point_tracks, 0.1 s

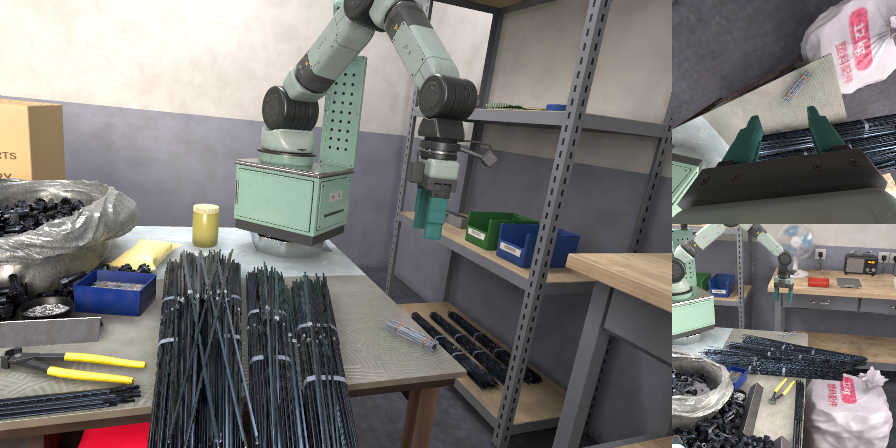R 163 5 788, -11 97 24, 8 24 -97, 63. Camera 375, 10 -97 -24
0: (436.5, 159.1, 0.759)
1: (419.5, 220.4, 0.828)
2: (432.5, 232.1, 0.747)

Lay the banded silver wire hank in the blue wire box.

0: (434.4, 173.6, 0.753)
1: (421.1, 234.7, 0.820)
2: (426.4, 246.6, 0.743)
